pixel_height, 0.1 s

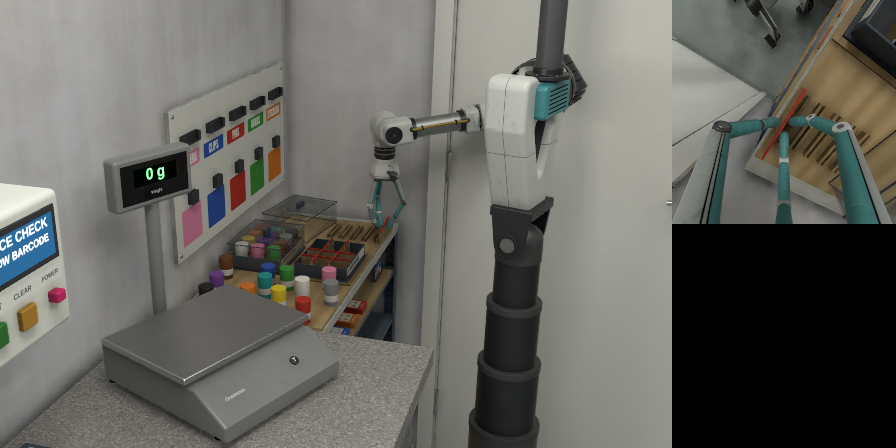R 139 833 2247, 0 100 0, -97 0 26, 18, tips 0 -15 200, 13 8 200, -13 8 199. Base. Camera 878, 0 35 94, 100 0 0

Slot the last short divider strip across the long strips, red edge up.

R382224046500500500491t500505500i496497500m504498500 B500500500
